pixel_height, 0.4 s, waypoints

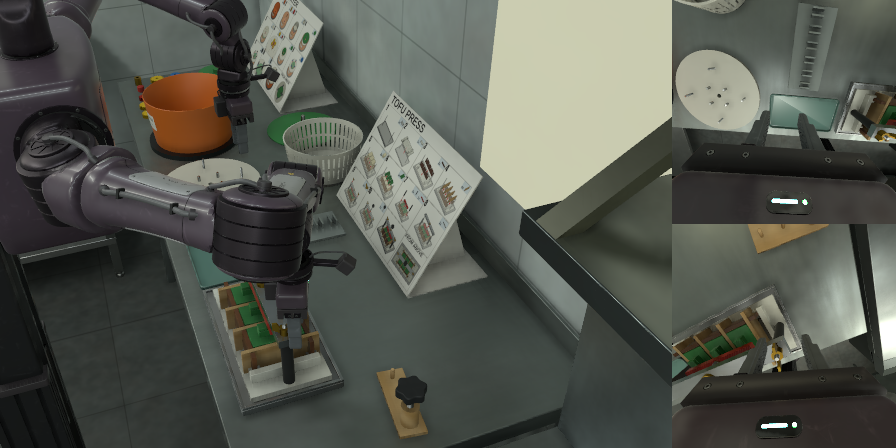R -83 845 885, 0 100 0, 0 0 -100, 50. L -226 776 1405, 0 100 0, 35 0 -94, 40. Base. Camera 1008, -1 58 81, 100 2 0

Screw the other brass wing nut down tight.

R283325159500500500500 L239142231500500500500
